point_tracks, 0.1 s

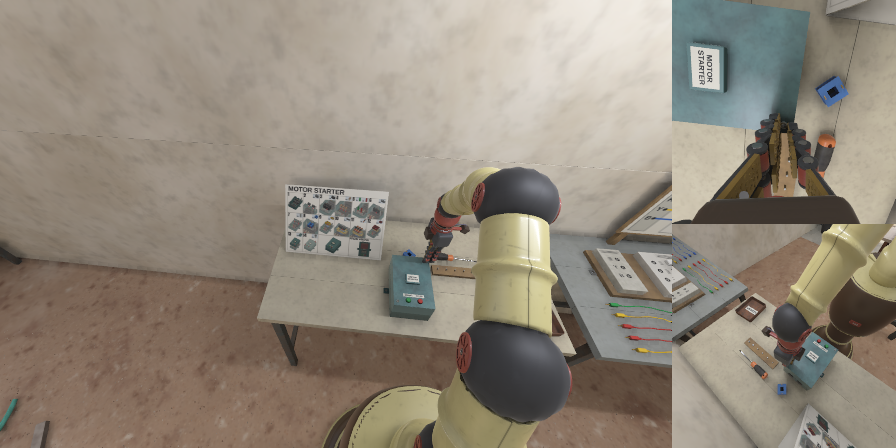R 354 127 1021, 0 67 74, -5 -74 67, 7. Base. Camera 972, 0 -66 -75
0: (436.3, 236.5, 0.931)
1: (428.5, 259.2, 1.011)
2: (426.5, 253.3, 1.030)
base: (0.000, 0.000, 0.000)

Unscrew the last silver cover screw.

0: (435.9, 235.5, 0.931)
1: (429.1, 257.1, 1.015)
2: (425.1, 253.5, 1.026)
